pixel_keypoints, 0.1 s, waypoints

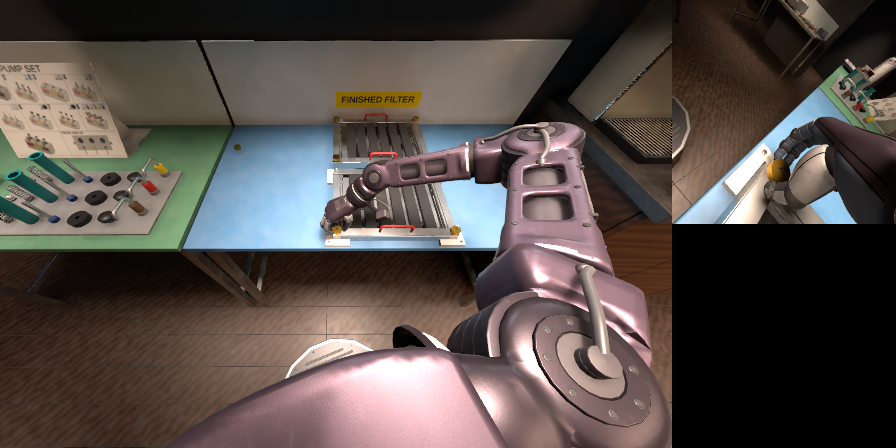R 5 15 629, 0 56 83, -98 15 -10, 25, tips 13 21 104, 20 58 105, 6 59 105, -8 34 55, -18 33 50. Base. Head -20 56. Camera 575, 0 -56 -83

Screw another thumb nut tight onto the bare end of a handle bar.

R501466500506506499494508500t500500500i499500501m499494499r500500500l500500500 B500501500 E501500
